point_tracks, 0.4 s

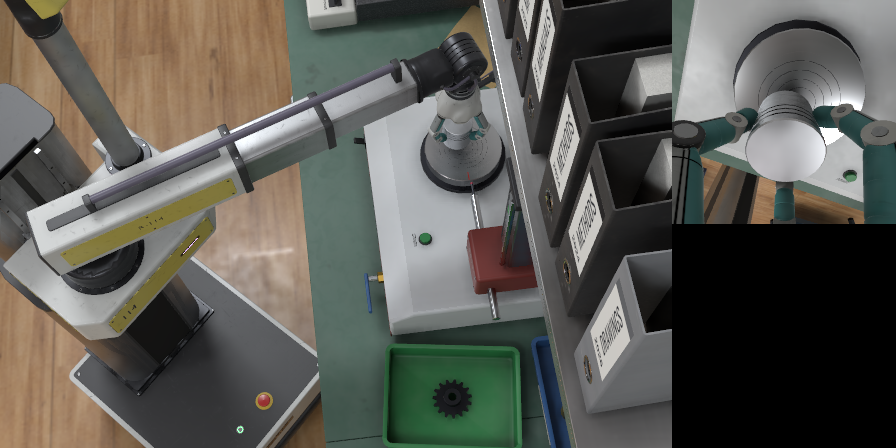R 244 -196 1843, 7 41 91, 4 91 -41, 53, tips 0 -34 146, 32 18 146, -28 17 146. Camera 2646, -9 -41 -91
0: (458.2, 95.2, 1.734)
1: (453.6, 111.4, 1.858)
2: (457.0, 142.4, 1.828)
3: (0.000, -0.034, 0.146)
4: (0.032, 0.018, 0.146)
5: (-0.028, 0.017, 0.146)

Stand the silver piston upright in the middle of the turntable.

0: (466.0, 99.3, 1.729)
1: (462.0, 118.7, 1.849)
2: (464.1, 143.4, 1.826)
3: (0.000, -0.001, 0.131)
4: (-0.008, -0.007, 0.122)
5: (0.009, -0.006, 0.122)
